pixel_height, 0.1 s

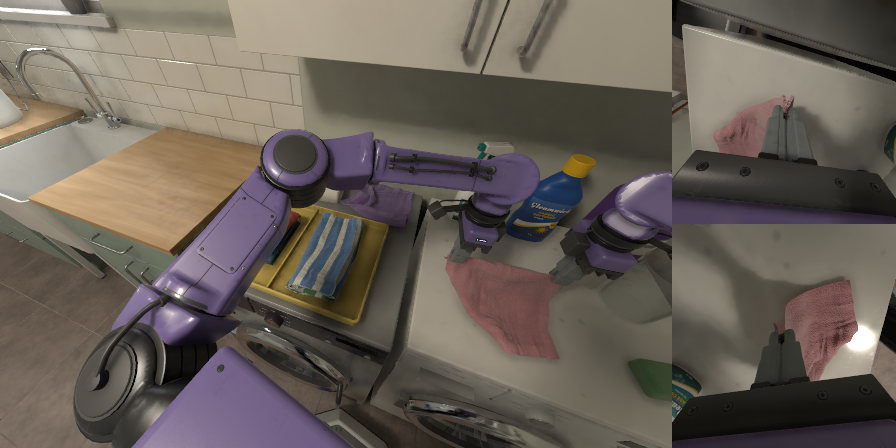R 472 441 271, 0 100 1, -28 1 -96, 5. L 276 441 327, 0 100 0, 28 0 96, 5. Base. Head 32 46. Camera 573, 0 72 69, 100 0 0

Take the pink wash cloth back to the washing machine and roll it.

R578276173500503500495 L464251172500502501495 B500500500
